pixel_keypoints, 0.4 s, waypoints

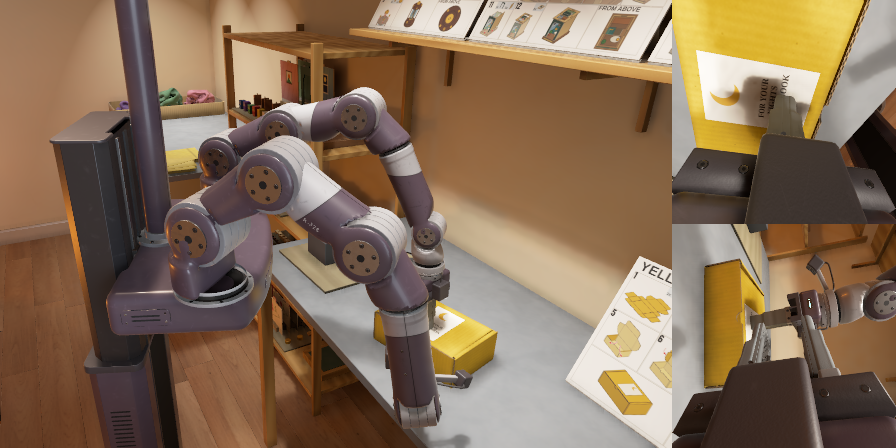R 140 202 1034, 7 -35 94, 1 -94 -35, 37. L 199 217 1180, 4 92 39, -75 29 -60, 0. Base. Camera 756, 2 -92 -40

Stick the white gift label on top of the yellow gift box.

R576709501571673501573635501 L589560492579641483595625502 B500500500
